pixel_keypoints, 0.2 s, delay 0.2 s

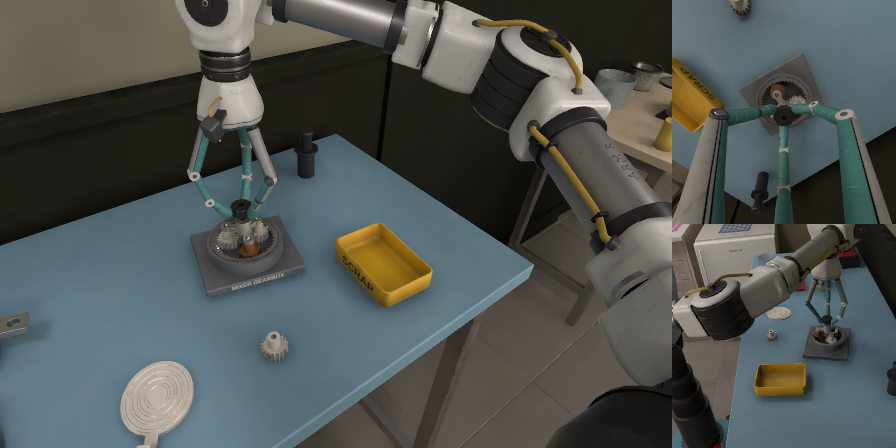R -141 -25 682, -4 78 63, -83 -38 41, 26, tips 0 -19 199, 17 10 199, -17 10 199. Camera 521, 4 -77 -63

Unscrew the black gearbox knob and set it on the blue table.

R398365497414477504397467492t500509497i488493496m513493496
